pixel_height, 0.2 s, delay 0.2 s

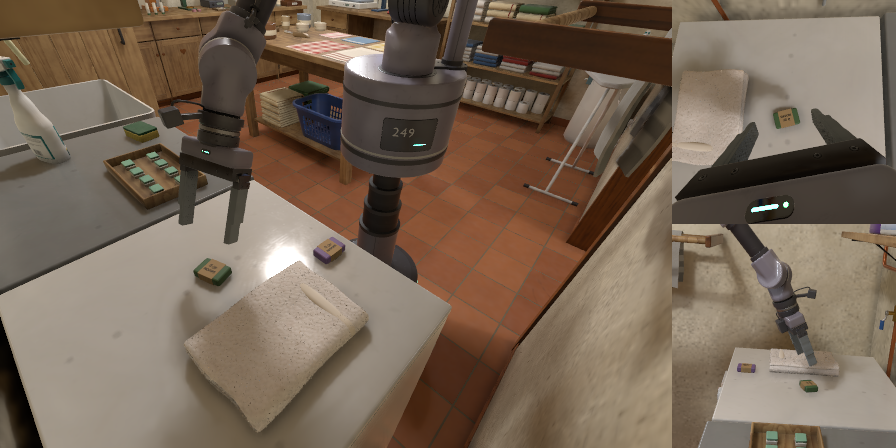R -210 361 411, -20 90 -39, -90 0 44, 91. Camera 469, 2 65 76, 100 -3 0

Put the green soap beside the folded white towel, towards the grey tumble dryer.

R206223114500500499500
